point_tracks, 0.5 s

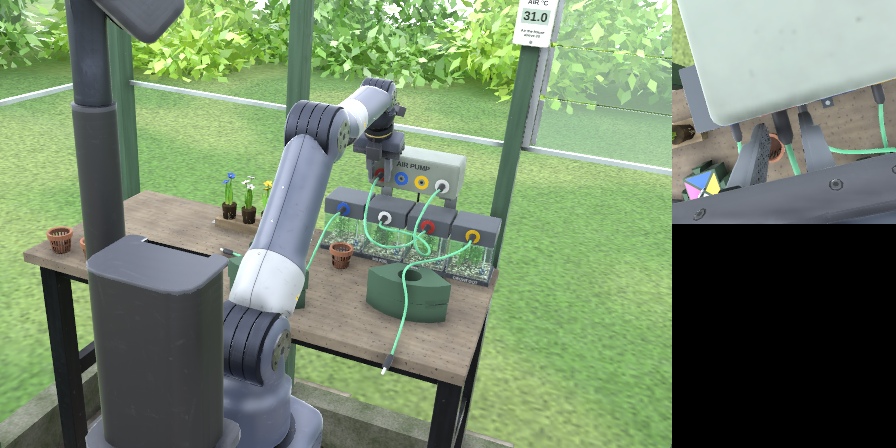R 104 -118 1524, 7 72 70, 93 21 -30, 29. Base. Camera 746, 7 -91 -41
0: (377.5, 133.0, 1.440)
1: (368.7, 171.8, 1.531)
2: (388.3, 175.6, 1.516)
base: (0.000, 0.000, 0.000)

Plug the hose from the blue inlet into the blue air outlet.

0: (356.6, 126.0, 1.410)
1: (344.0, 166.5, 1.497)
2: (364.8, 168.8, 1.492)
